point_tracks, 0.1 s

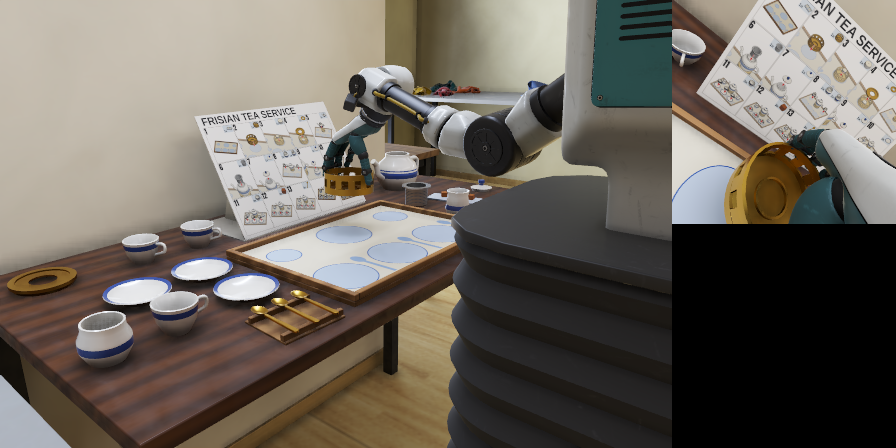R 29 -105 1220, 3 95 30, -73 -19 66, 96, tips 15 -9 124, 24 110 122, 4 110 125, -13 105 121, -28 94 107. Base. Camera 396, -2 -95 -30
0: (347.0, 119.8, 1.184)
1: (368.3, 178.6, 1.181)
2: (329.1, 171.8, 1.258)
3: (0.015, -0.009, 0.124)
4: (0.024, 0.110, 0.122)
5: (0.004, 0.110, 0.125)
6: (-0.013, 0.105, 0.121)
7: (-0.028, 0.094, 0.107)
base: (0.000, 0.000, 0.000)

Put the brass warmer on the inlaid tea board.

0: (347.4, 119.4, 1.185)
1: (367.5, 178.0, 1.184)
2: (330.4, 171.5, 1.257)
3: (0.015, 0.035, 0.125)
4: (0.022, 0.085, 0.127)
5: (0.004, 0.095, 0.126)
6: (-0.012, 0.102, 0.122)
7: (-0.028, 0.095, 0.107)
base: (-0.004, 0.024, 0.002)
